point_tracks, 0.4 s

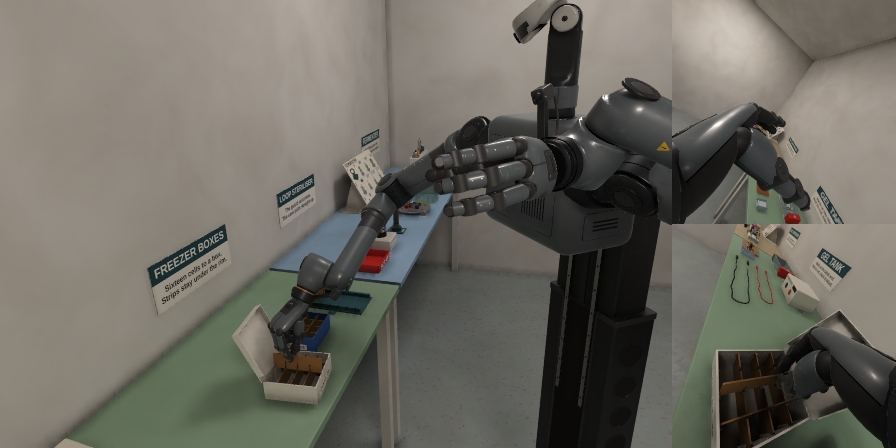R -113 326 1129, 7 97 23, -81 19 -56, 0, tips 17 41 123, 24 52 124, 6 45 64, -14 42 56. L 116 -54 498, -97 20 14, 12 -10 99, 96, tips 17 13 122, 29 -106 123, 6 -107 125, -18 -107 121. Camera 757, -7 -94 -33
0: (285.2, 309.2, 1.101)
1: (293.1, 352.5, 1.134)
2: (286.1, 355.3, 1.123)
3: (0.017, 0.041, 0.123)
4: (0.024, 0.052, 0.124)
5: (0.006, 0.045, 0.064)
6: (-0.014, 0.042, 0.056)
10: (553.7, 149.1, 0.481)
11: (435.2, 173.8, 0.555)
12: (446.7, 173.0, 0.441)
13: (0.017, 0.013, 0.122)
14: (0.029, -0.106, 0.123)
15: (0.006, -0.107, 0.125)
16: (-0.018, -0.107, 0.121)

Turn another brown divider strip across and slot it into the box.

0: (283.8, 311.8, 1.105)
1: (292.8, 355.0, 1.137)
2: (285.9, 357.9, 1.126)
3: (0.021, 0.055, 0.118)
4: (0.023, 0.039, 0.118)
6: (-0.013, 0.042, 0.056)
10: (553.7, 149.0, 0.481)
11: (435.2, 173.7, 0.555)
12: (446.8, 172.9, 0.441)
